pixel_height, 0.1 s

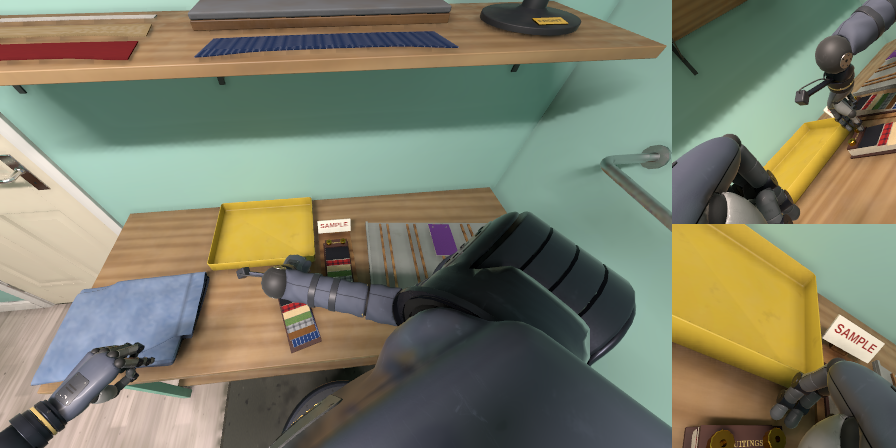R -131 745 366, 1 100 0, 18 0 98, 27, tips 14 28 124, 24 69 125, 6 70 125, -10 41 57, -22 41 52. L -399 606 105, 22 87 44, -40 50 -77, 0, tips 21 -44 80, 18 -48 125, 6 -44 75, -10 -40 66, -22 -38 60. Base. Head -42 52. Camera 796, 0 79 62, 100 0 0

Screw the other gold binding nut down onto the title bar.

R294277051500449501505t500496500i500502500m500500500r500499505l501499505 L147360190t500500500i500500500m500500500r500501501l500500500 B500500500
